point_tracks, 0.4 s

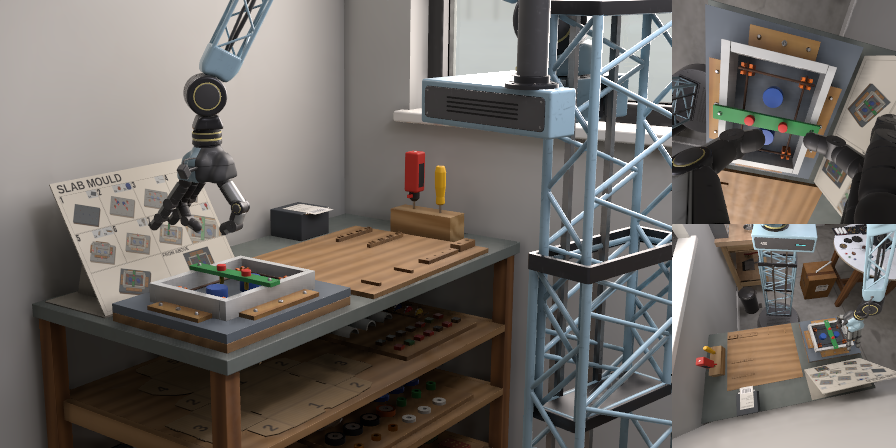R -255 13 2163, 2 98 22, -88 -9 46, 47, tips 0 -35 160, 30 120 161, 0 34 162, -30 118 162. Base. Camera 1543, -1 -97 -23
0: (207.5, 171.6, 2.137)
1: (223.7, 231.0, 2.148)
2: (196.7, 228.0, 2.178)
3: (0.000, -0.035, 0.160)
4: (0.030, 0.120, 0.161)
5: (0.000, 0.034, 0.162)
6: (-0.030, 0.118, 0.162)
base: (0.000, 0.000, 0.000)

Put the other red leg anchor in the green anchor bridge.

0: (198.3, 158.7, 2.104)
1: (218.8, 219.4, 2.111)
2: (184.1, 216.0, 2.150)
3: (0.000, -0.045, 0.170)
4: (0.030, 0.123, 0.158)
5: (0.000, 0.043, 0.173)
6: (-0.030, 0.124, 0.157)
